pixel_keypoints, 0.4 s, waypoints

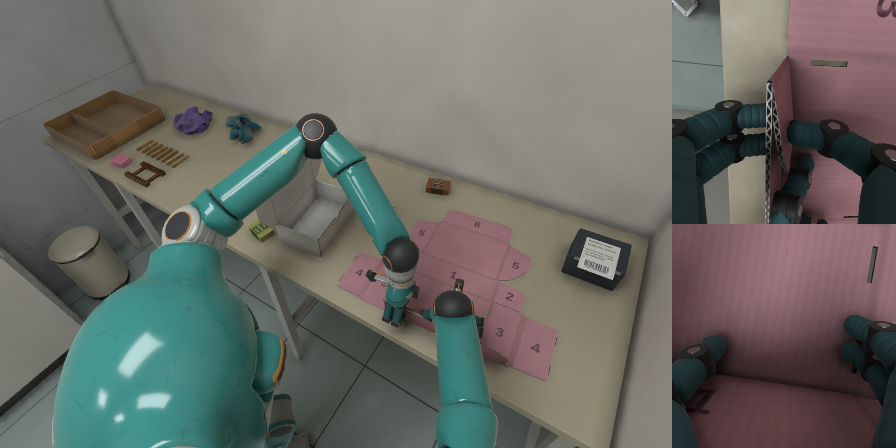R 280 239 900, 27 34 90, 93 15 -33, 90, tips 0 -54 145, 12 53 147, -12 53 146. L 160 215 917, 13 65 75, 51 -69 51, 6, tips 0 10 127, 12 -12 129, -12 -12 129. Base. Camera 855, -10 -70 -71

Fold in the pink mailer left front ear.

R613641511592642508635657511t500501501i500500500m500498502 L563592498564626495561635500t500492496i500509496m500510495 B500500500
